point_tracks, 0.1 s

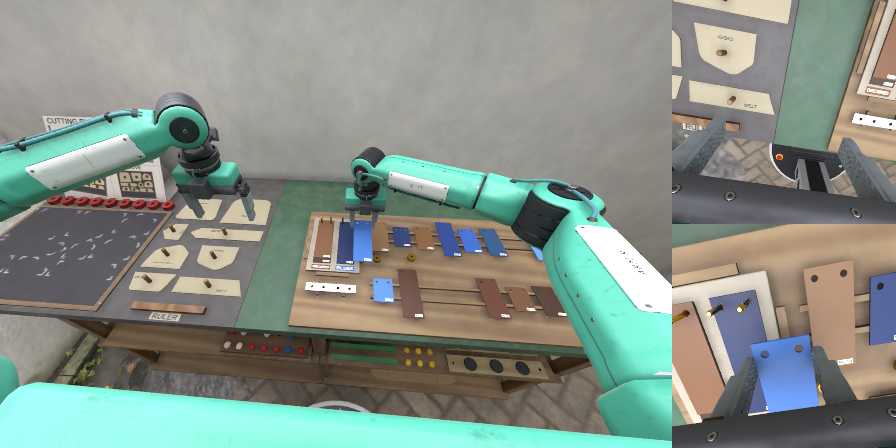R 83 -1 748, 1 70 72, 100 5 -5, 53. L -251 -25 543, 0 69 72, 100 5 -5, 110. Base. Camera 1449, 0 -69 -72
0: (365.0, 192.2, 0.662)
1: (350.0, 222.0, 0.750)
2: (373.6, 223.1, 0.746)
10: (203.1, 166.4, 0.456)
11: (252.3, 213.6, 0.540)
12: (196.3, 210.6, 0.546)
base: (0.000, 0.000, 0.000)

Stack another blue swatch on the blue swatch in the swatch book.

0: (352.6, 187.3, 0.678)
1: (341.0, 216.8, 0.767)
2: (360.6, 217.7, 0.764)
10: (202.9, 166.4, 0.456)
11: (252.2, 213.6, 0.539)
12: (196.1, 210.7, 0.546)
